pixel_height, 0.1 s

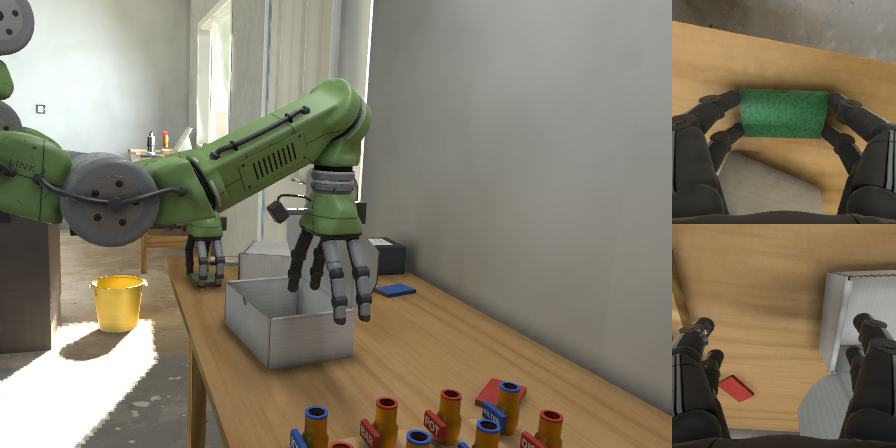R 0 239 775, 0 100 0, -47 0 88, 126, tips 18 -74 146, 18 74 147, -18 74 146, -18 -74 146. L -281 355 1262, -1 100 0, -48 0 87, 80, tips 18 48 146, 18 -48 147, -18 -48 146, -18 47 147. Base. Camera 372, 1 17 99, 100 -6 0

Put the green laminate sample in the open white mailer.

R325296134t500501500i500500500m500500500r500500500 L204253068500500500485t500487499i500521498m500522498r500481498
